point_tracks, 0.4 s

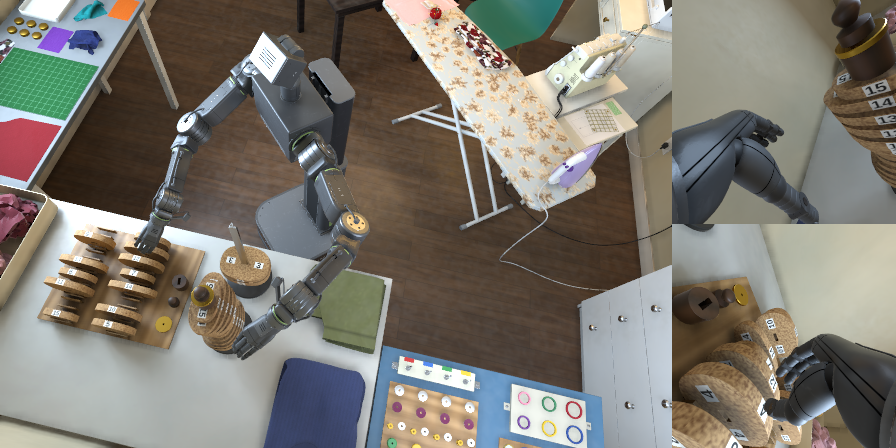R -654 74 1462, -58 37 72, -13 84 -53, 27, tips 13 19 104, 18 59 106, 3 59 105, -10 60 102, -24 61 91. L -215 293 1082, -26 51 82, 79 -38 48, 81, tips 13 10 103, 18 -89 104, 3 -90 105, -11 -90 102, -24 -88 86. Base. Camera 1569, 8 -42 -90
0: (157.4, 232.1, 1.375)
1: (150.3, 238.4, 1.475)
2: (145.4, 250.1, 1.450)
3: (0.013, 0.019, 0.104)
4: (0.018, 0.059, 0.106)
5: (0.003, 0.059, 0.105)
6: (-0.010, 0.060, 0.102)
7: (-0.024, 0.061, 0.091)
10: (256.6, 321.8, 0.984)
11: (268.8, 326.7, 1.107)
12: (234.2, 346.4, 1.058)
13: (0.013, 0.010, 0.103)
14: (0.018, -0.089, 0.104)
15: (0.003, -0.090, 0.105)
16: (-0.011, -0.090, 0.102)
17: (-0.024, -0.088, 0.086)
base: (0.000, 0.000, 0.000)

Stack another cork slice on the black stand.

0: (157.4, 233.2, 1.386)
1: (150.5, 239.3, 1.486)
2: (145.5, 251.0, 1.461)
7: (-0.024, 0.062, 0.091)
